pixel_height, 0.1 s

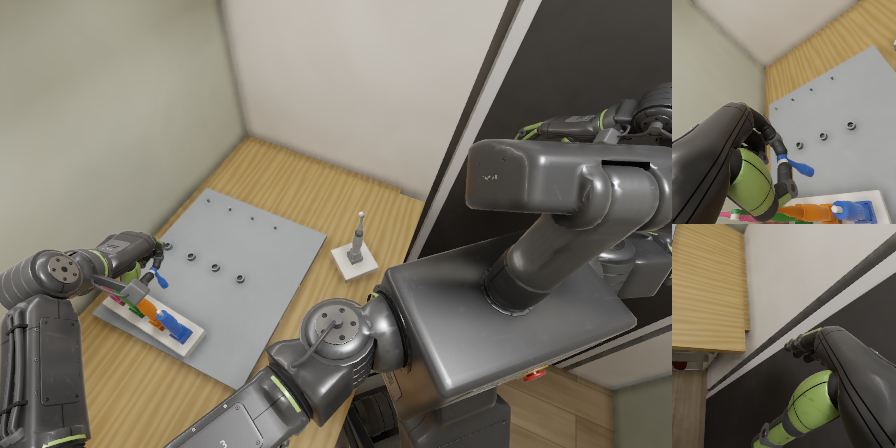R 459 497 535, 0 100 1, -57 0 82, 96, tips 15 -12 123, 21 106 124, 4 106 125, -13 107 122, -28 104 102. L -316 587 299, -2 100 7, -18 6 -98, 1, tips 17 -35 106, 18 -57 109, 6 -45 62, -10 -42 56, -22 -42 51. Base. Camera 848, 4 81 58, 100 -5 0

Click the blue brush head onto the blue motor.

R536163351 L143292262500518498499t502487494i503513491m500501501r500500500l500500500
